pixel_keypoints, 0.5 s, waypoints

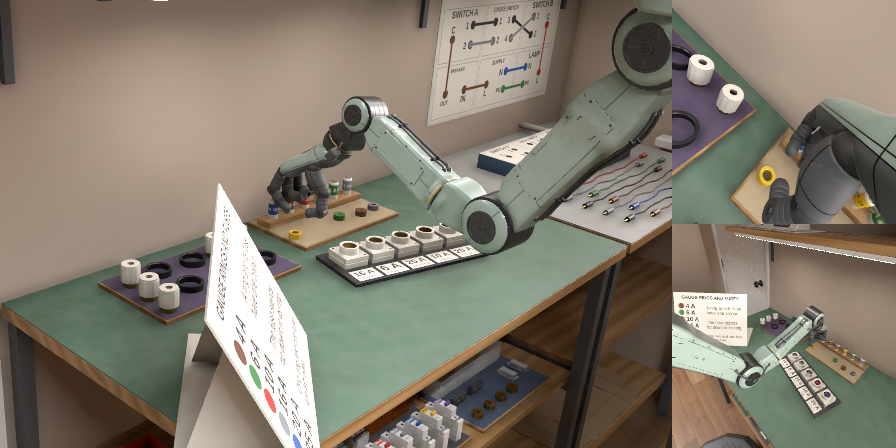R -76 -18 1763, -6 92 38, -87 -24 43, 20, tips 22 30 129, 23 84 130, 8 53 89, -13 48 80. Base. Camera 723, 8 -92 -38

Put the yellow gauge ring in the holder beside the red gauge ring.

R463437512468522511450514512t500500500i500500500m500500500r500500500 B500500500
